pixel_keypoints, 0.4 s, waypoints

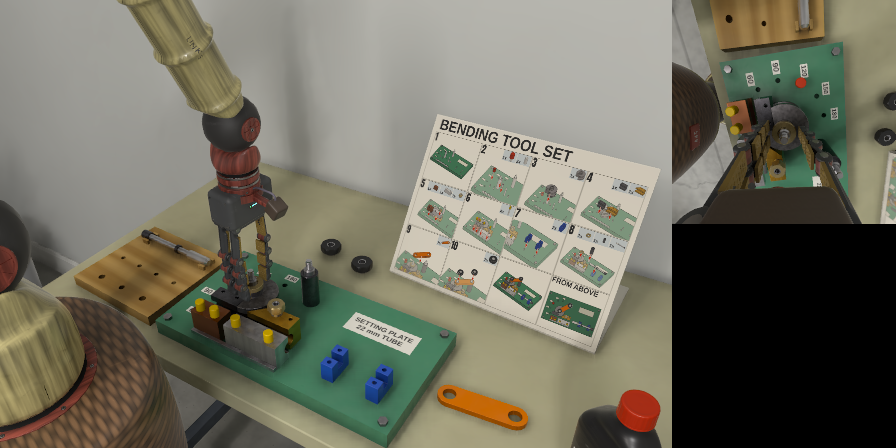R -141 88 1046, 3 84 55, 63 -44 64, 46. Base. Camera 754, -3 -83 -55

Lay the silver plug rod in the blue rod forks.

R405464485403567492423547480 B501501500
